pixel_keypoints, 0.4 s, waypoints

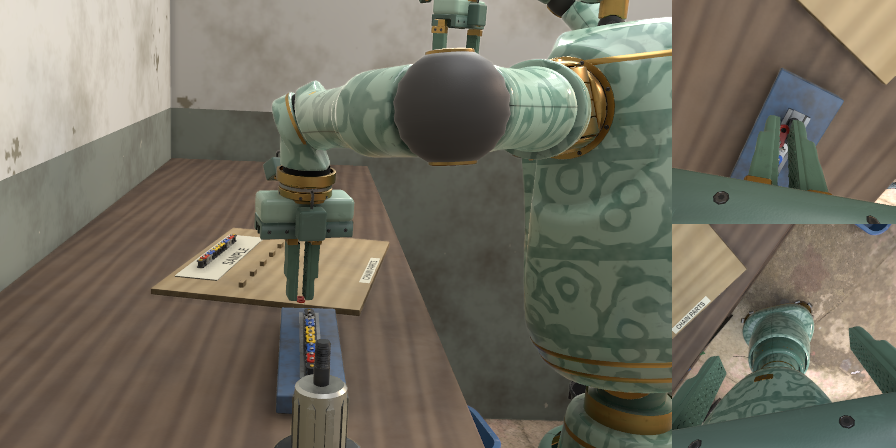R 210 -271 1317, -4 97 23, 59 -16 79, 110. L -44 80 917, -6 95 30, 96 -2 28, 9. Camera 1205, 5 -97 -23

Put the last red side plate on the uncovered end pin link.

R622165500 L478468488484607487464608492
